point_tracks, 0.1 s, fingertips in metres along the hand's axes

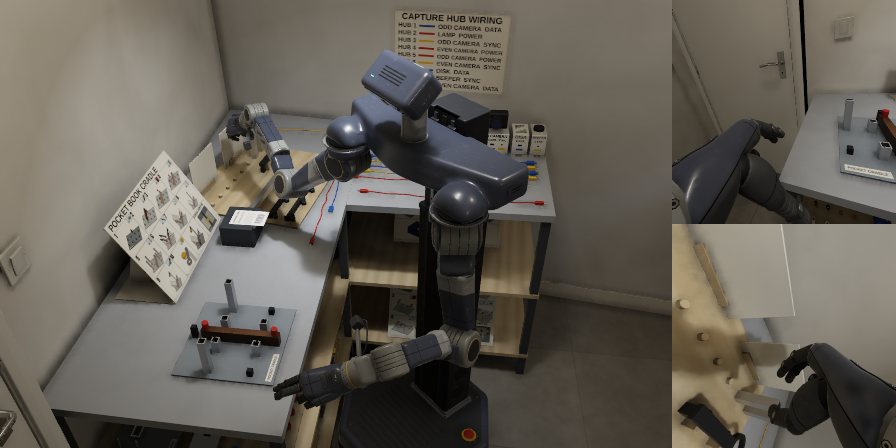R -335 -316 2315, 19 21 96, -97 -9 22, 38, tips 14 20 124, 24 73 125, 6 73 125, -10 40 66, -21 39 60. L -76 368 1430, -41 43 80, 87 -6 48, 96, tips 15 12 123, 23 -106 124, 6 -106 125, -10 -40 66, -21 -39 60. Base. Camera 1260, -5 -80 -60
0: (231.6, 124.3, 2.200)
1: (250.6, 136.7, 2.309)
2: (235.6, 135.7, 2.321)
3 thumb: (0.014, 0.020, 0.124)
4 index: (0.024, 0.073, 0.125)
5 middle: (0.006, 0.073, 0.125)
6 ring: (-0.010, 0.040, 0.066)
7 little: (-0.021, 0.039, 0.060)
10: (322.1, 373.5, 1.333)
11: (323.8, 381.7, 1.458)
12: (277.4, 391.5, 1.402)
13 thumb: (0.015, 0.012, 0.123)
14 index: (0.023, -0.106, 0.124)
15 middle: (0.006, -0.106, 0.125)
16 ring: (-0.010, -0.040, 0.066)
17 little: (-0.021, -0.039, 0.060)
base: (0.000, 0.000, 0.000)

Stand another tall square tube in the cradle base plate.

0: (230.5, 118.3, 2.237)
1: (250.7, 131.1, 2.342)
2: (236.5, 129.3, 2.358)
3 thumb: (0.015, 0.020, 0.124)
5 middle: (0.006, 0.074, 0.125)
7 little: (-0.021, 0.039, 0.059)
10: (322.1, 373.6, 1.333)
11: (323.8, 381.8, 1.458)
12: (277.4, 391.6, 1.402)
16 ring: (-0.010, -0.041, 0.066)
17 little: (-0.021, -0.039, 0.061)
